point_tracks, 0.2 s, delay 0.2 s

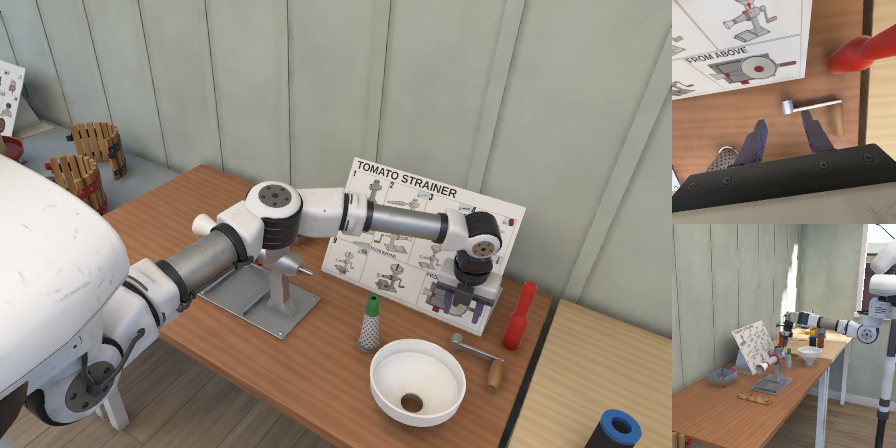R 259 181 1005, 3 73 69, 89 29 -35, 48. Base. Camera 814, 4 -82 -57
0: (469.7, 272.6, 0.923)
1: (444.5, 305.0, 1.017)
2: (476.9, 316.7, 0.993)
base: (0.000, 0.000, 0.000)

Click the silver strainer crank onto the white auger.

0: (471.3, 275.1, 0.924)
1: (446.3, 307.3, 1.019)
2: (478.7, 318.8, 0.995)
base: (0.000, 0.000, -0.001)
